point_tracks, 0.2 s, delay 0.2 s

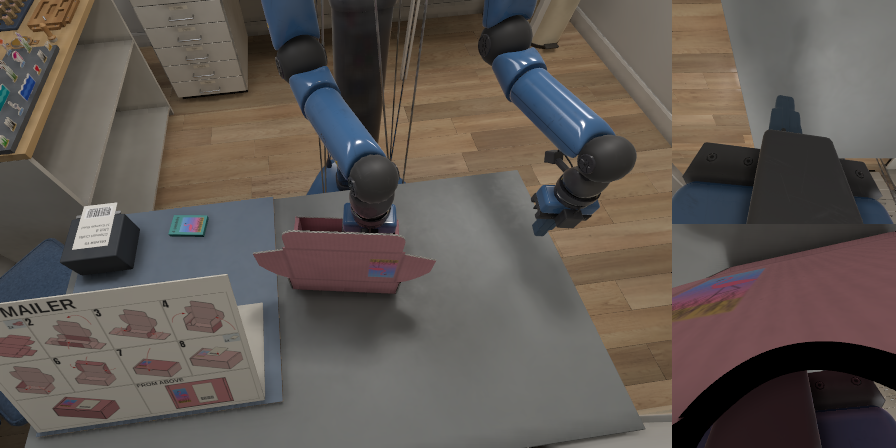R 64 43 739, 3 50 86, -100 -3 5, 69. L 438 9 759, 3 50 86, -100 -5 6, 0. Base. Camera 761, -2 -50 -86
0: (368.9, 213.3, 0.635)
1: (387.1, 244.3, 0.737)
2: (344.4, 242.8, 0.741)
10: (569.6, 194.9, 0.655)
11: (534.2, 226.8, 0.760)
12: (543.8, 227.2, 0.758)
base: (0.000, 0.000, 0.000)

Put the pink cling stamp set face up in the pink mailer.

0: (369.1, 222.0, 0.654)
1: (386.3, 251.0, 0.755)
2: (345.7, 249.5, 0.760)
10: (569.7, 195.3, 0.655)
11: (534.3, 227.0, 0.760)
12: (544.0, 227.5, 0.758)
